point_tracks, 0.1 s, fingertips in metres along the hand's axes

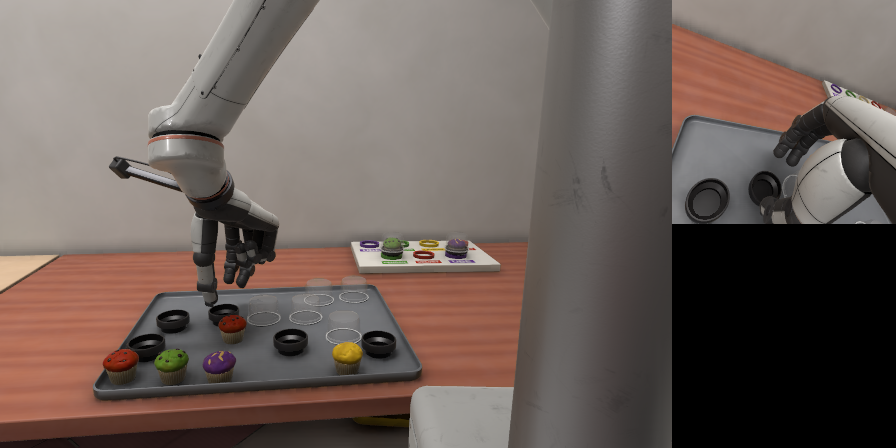R -187 99 766, -11 94 32, 31 -28 91, 55, tips 21 28 177, 34 105 178, 9 105 178, -14 57 94, -31 56 84. Base. Camera 1143, 0 -97 -22
0: (225.0, 214.5, 0.727)
1: (210.4, 292.0, 0.732)
2: (234.3, 274.0, 0.801)
3 thumb: (0.021, 0.028, 0.177)
4 index: (0.034, 0.105, 0.178)
5 middle: (0.009, 0.105, 0.178)
6 ring: (-0.014, 0.057, 0.094)
7 little: (-0.031, 0.056, 0.084)
base: (0.000, 0.000, 0.000)

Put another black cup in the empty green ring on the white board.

0: (225.0, 216.5, 0.729)
1: (210.3, 293.9, 0.733)
2: (234.1, 275.9, 0.802)
5 middle: (0.009, 0.104, 0.178)
6 ring: (-0.014, 0.057, 0.093)
7 little: (-0.030, 0.056, 0.084)
